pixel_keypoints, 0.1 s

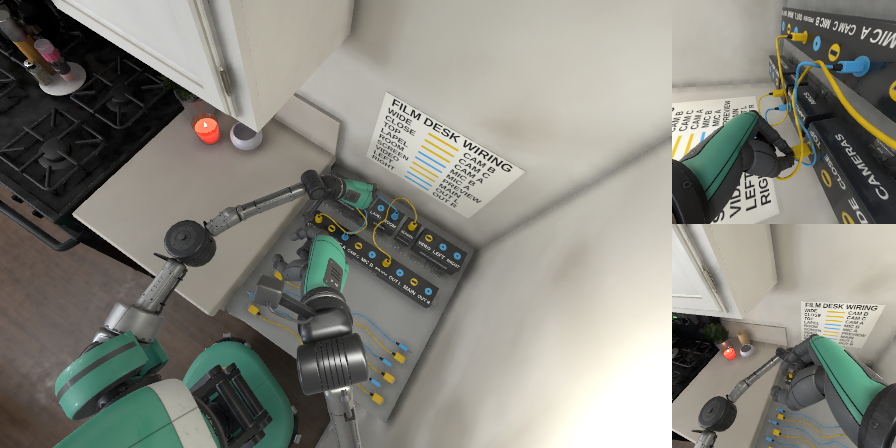R -76 38 536, -62 -10 78, 55 -77 34, 16, tips 15 25 124, 15 69 125, 6 43 74, -10 40 66, -22 39 59. L 92 -97 1031, 35 -33 87, -83 -54 13, 0, tips 14 -36 125, 17 -53 126, 6 -44 74, -10 -40 66, -21 -39 59. Base. Camera 1028, 8 -35 -93

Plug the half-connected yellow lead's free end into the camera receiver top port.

R498555501444550499459519502t500500500i500500500m500500500r500500500l500500500 L517467501526449501532454501t502481493i503518493m500500498r500500497l501500498 B500500500
